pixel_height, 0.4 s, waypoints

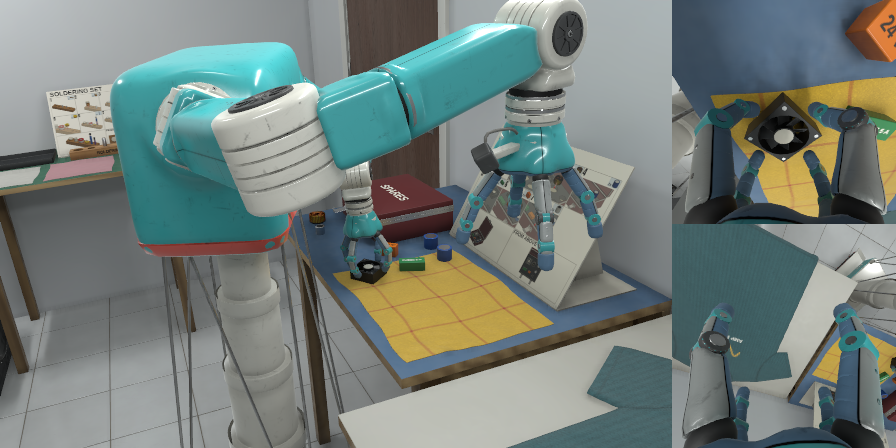R 196 276 620, 0 100 0, 5 0 100, 126, tips 0 -73 123, 72 0 123, 0 72 123, -72 0 123. L 28 591 1205, 8 99 -7, 56 1 83, 71, tips 0 42 123, 42 0 123, 0 -42 123, -42 0 123. Base. Camera 620, -3 37 93, 100 7 0

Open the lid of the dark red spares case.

R528231344 L367249064500501499501t500500500i500500500m500501500r501500500 B500500500
